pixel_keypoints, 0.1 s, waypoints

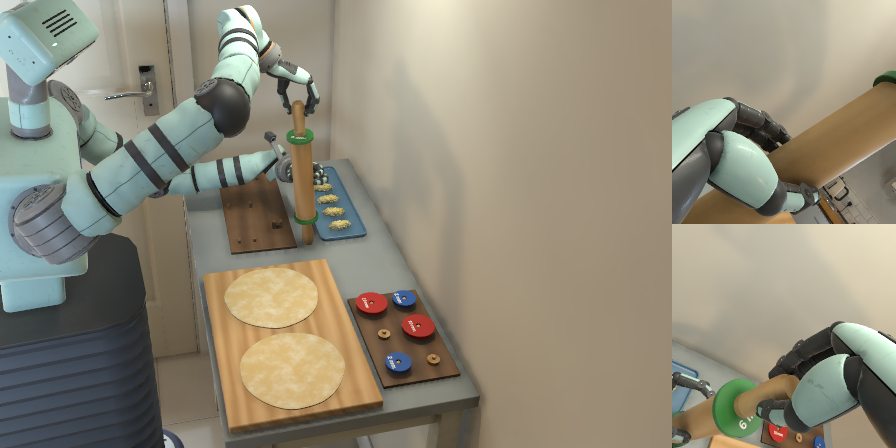R -76 -232 1469, 3 79 61, 100 0 -6, 19, tips 12 23 104, 18 53 105, 3 56 105. L -69 -100 1577, -11 32 -94, -99 -3 10, 39, tips 15 -13 105, 18 -64 105, 3 -64 106. Base. Camera 979, 3 -83 -56

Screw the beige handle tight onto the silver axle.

R458243500456325502467328498t504516496i499490497m500493498 L475410501457430501478431502t501475494i499514497m500510497 B500499500
